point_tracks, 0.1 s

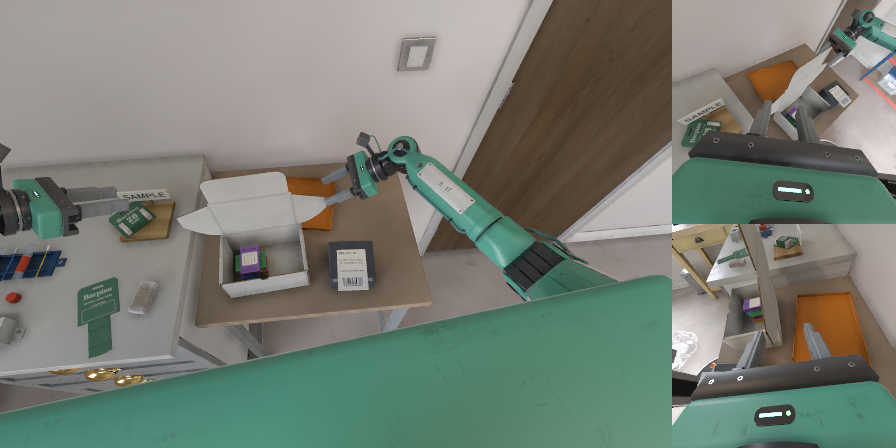R -19 -86 817, -87 35 34, -13 -84 53, 58. L -402 -46 580, 56 -20 80, 76 52 -40, 36. Base. Head -11 57. Camera 836, 0 -54 -84
0: (370.0, 170.0, 0.777)
1: (329.3, 201.4, 0.797)
2: (325.7, 177.8, 0.838)
10: (24.7, 208.4, 0.483)
11: (121.0, 205.5, 0.569)
12: (106.3, 190.6, 0.591)
base: (0.000, 0.000, 0.000)
head: (-0.201, 1.001)

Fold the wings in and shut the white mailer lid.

0: (363.9, 161.9, 0.795)
1: (324.8, 193.8, 0.812)
2: (320.2, 170.9, 0.853)
10: (52.6, 200.0, 0.521)
11: (140.4, 203.8, 0.597)
12: (130.0, 186.7, 0.622)
base: (0.000, 0.000, -0.001)
head: (-0.200, 1.001)
